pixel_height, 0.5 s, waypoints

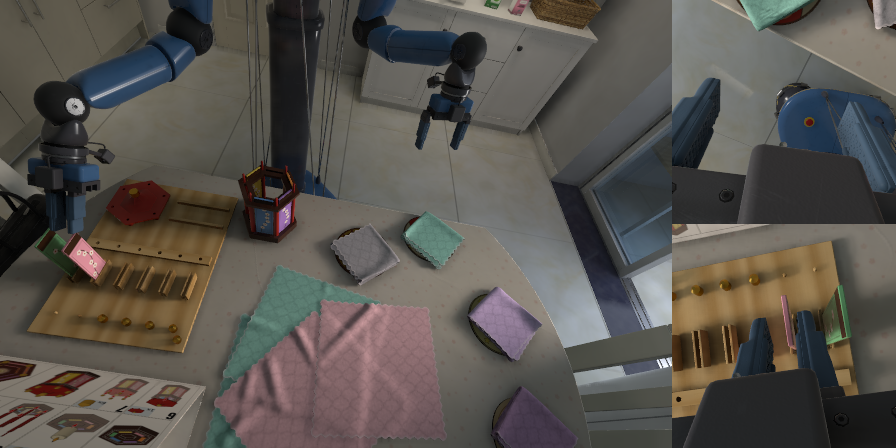R -437 578 353, -6 77 -64, -100 0 9, 22. L 356 525 667, 4 97 -26, -99 0 -16, 94. Base. Camera 768, 13 81 58, 99 -15 0

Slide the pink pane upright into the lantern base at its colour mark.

R065239166500500500500 L436143243 B500500500
